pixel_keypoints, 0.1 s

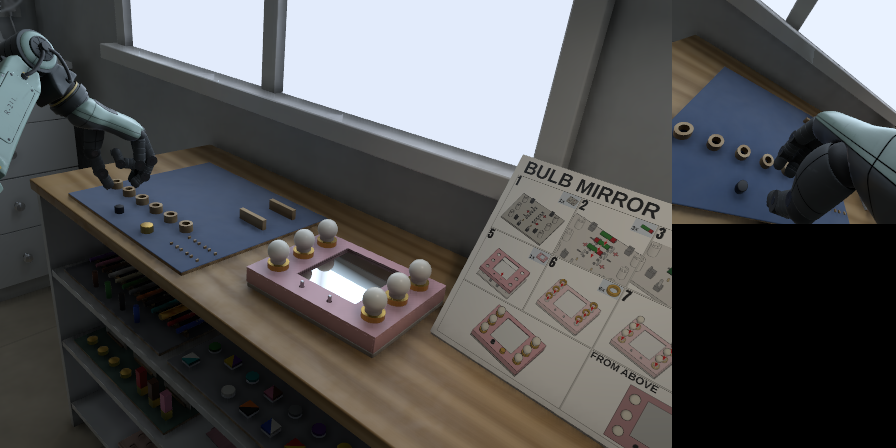R -407 -87 1049, -6 90 44, 86 -18 48, 28, tips 19 33 149, 30 79 150, 8 79 150, -13 48 79. Base. Camera 498, 9 -90 -43

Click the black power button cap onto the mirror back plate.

R272345509267439508292433509t500500500i500500500m500500500r500500500 B500500500
